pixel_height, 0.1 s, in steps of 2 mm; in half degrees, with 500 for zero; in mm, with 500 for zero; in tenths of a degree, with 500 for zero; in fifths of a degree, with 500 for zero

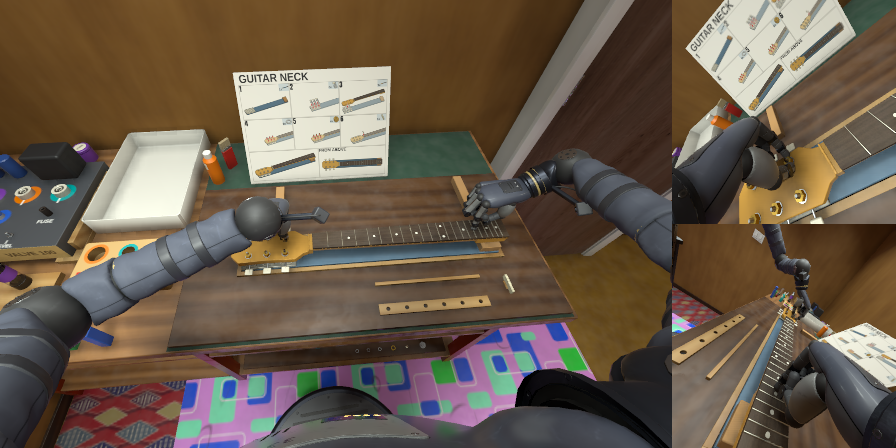R 326 561 404, -32 94 -12, -94 -33 -6, 0, tips 21 44 80, 19 40 121, 6 43 75, -10 40 66, -22 39 60. L -122 570 388, -1 100 0, 9 0 -100, 0, tips 16 -35 124, 16 -58 125, 7 -44 69, -10 -40 61, -21 -40 55. Base. Head -9 54. Camera 1492, 0 81 59, 100 0 0

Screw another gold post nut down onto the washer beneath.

R470225464500500500501t500500500i500500500m500500500r500500500l499500500 L284232460499553499499t500488496i502511496m500500498r500500498l500500499 B500500500
